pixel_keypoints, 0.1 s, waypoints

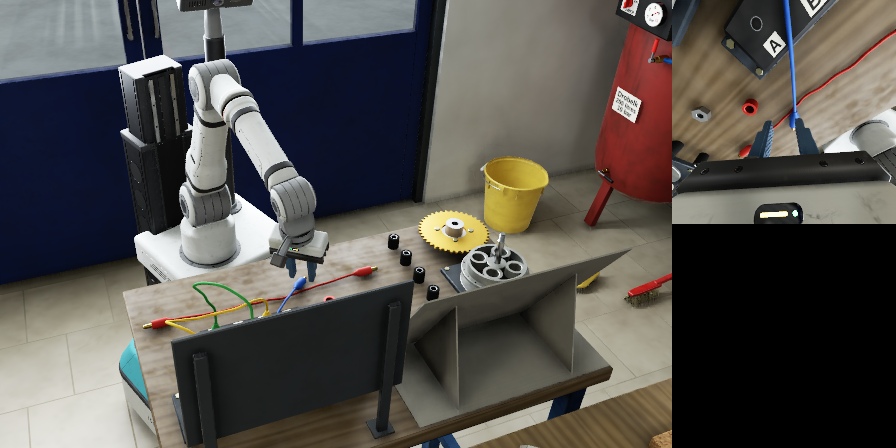R -70 103 1480, 4 66 75, -96 -18 21, 31. Base. Camera 1030, 3 -81 -59

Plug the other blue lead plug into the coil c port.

R456533504474581511451575510
